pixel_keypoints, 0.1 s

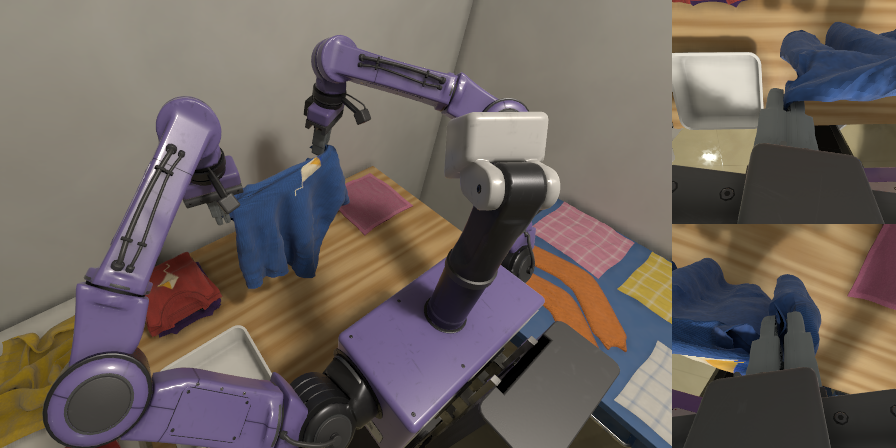R -39 -181 772, -18 63 76, 40 -66 64, 7. L -219 -17 616, -8 56 83, 90 -31 30, 3. Base. Camera 865, 1 -68 -73

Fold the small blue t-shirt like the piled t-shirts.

R491318502481388505485383499 L369421500390484499381488502 B500500500
